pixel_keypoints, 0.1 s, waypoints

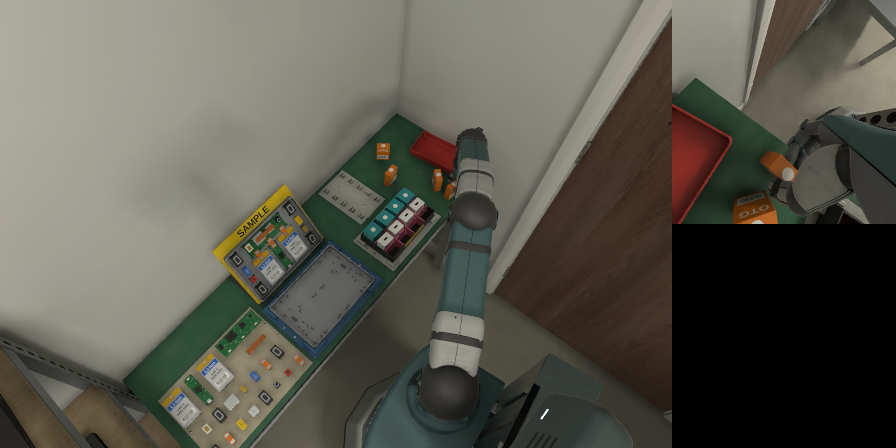R 355 -130 1511, -37 1 93, 57 79 22, 14, tips 17 44 121, 23 72 100, 5 75 106. Base. Camera 2134, -5 -49 -87

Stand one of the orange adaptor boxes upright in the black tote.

R639424487612426489616434487t502508496i500499500m500499500
